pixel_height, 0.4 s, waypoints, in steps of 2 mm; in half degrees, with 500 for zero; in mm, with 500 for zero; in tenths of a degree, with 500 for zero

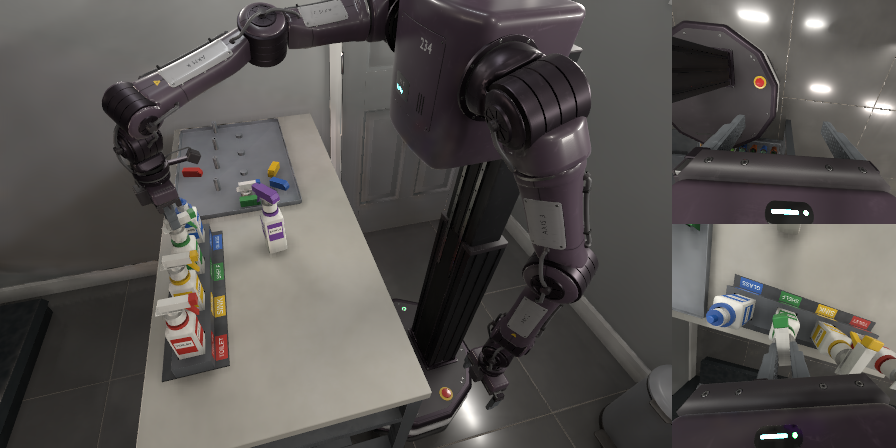R -372 572 610, 0 100 0, 61 0 -79, 16. L 404 1057 444, 1 100 1, 28 0 -96, 110. Base. Camera 1625, 0 69 72, 100 0 0

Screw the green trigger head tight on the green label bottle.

R172220526500591501536 L477383284 B500500500
